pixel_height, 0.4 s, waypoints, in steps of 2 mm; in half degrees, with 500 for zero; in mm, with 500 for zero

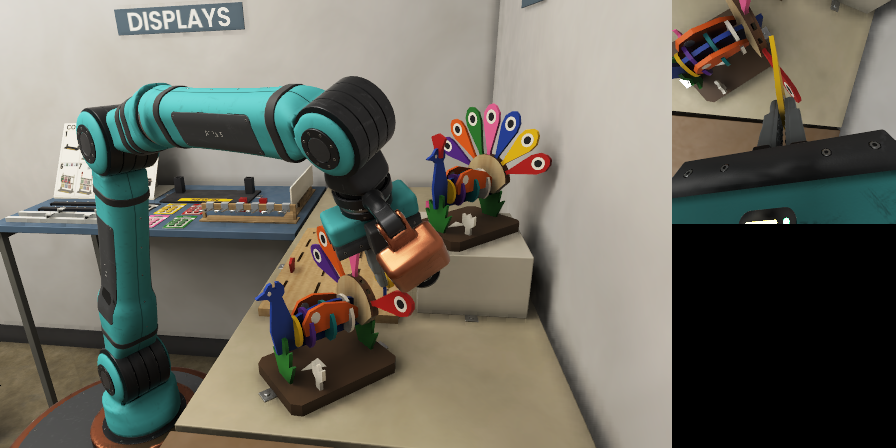R 56 284 569, 22 93 30, 93 -30 23, 5. Camera 1351, -1 35 94, 100 4 0

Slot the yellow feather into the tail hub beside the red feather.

R379287523509496498495
